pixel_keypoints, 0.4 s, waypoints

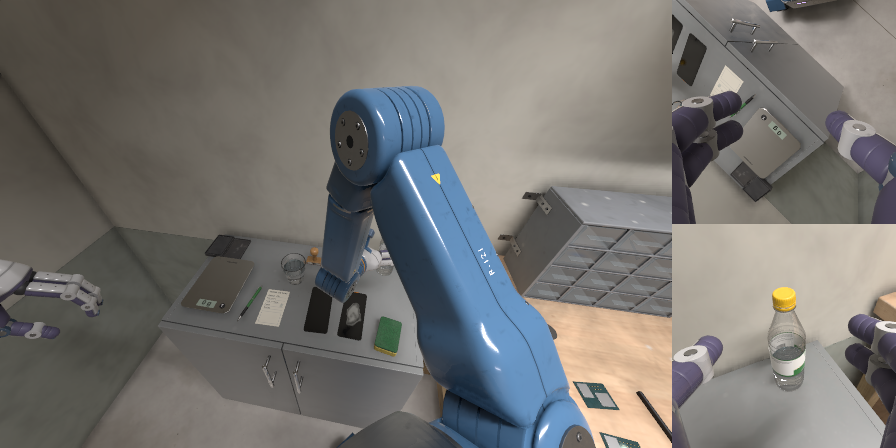R 119 51 705, 49 -27 83, 85 35 -39, 90, tips 0 -54 145, 12 53 146, -12 53 146. L -451 159 425, 35 65 67, -84 54 -9, 60, tips 0 39 145, 12 -38 146, -12 -38 146. Camera 743, 1 -76 -65

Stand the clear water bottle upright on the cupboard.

done
